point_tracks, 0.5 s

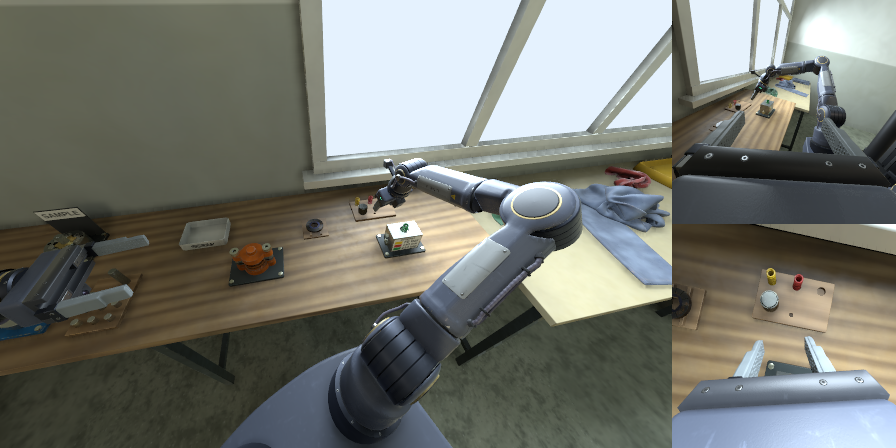R 176 -70 831, -15 32 93, 89 -37 27, 57. L -341 67 371, 92 -23 32, 39 57 -72, 110. Base. Camera 676, 0 -69 -72
0: (395.4, 189.0, 0.718)
1: (373.6, 207.7, 0.820)
2: (391.0, 200.5, 0.841)
10: (31.4, 286.8, 0.333)
11: (117.4, 294.9, 0.324)
12: (138.6, 239.0, 0.418)
base: (0.000, 0.000, 0.000)

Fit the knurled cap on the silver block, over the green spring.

0: (375.3, 176.6, 0.787)
1: (361.9, 204.1, 0.867)
2: (376.5, 196.1, 0.897)
10: (31.5, 286.8, 0.333)
11: (117.4, 295.0, 0.324)
12: (138.7, 238.9, 0.418)
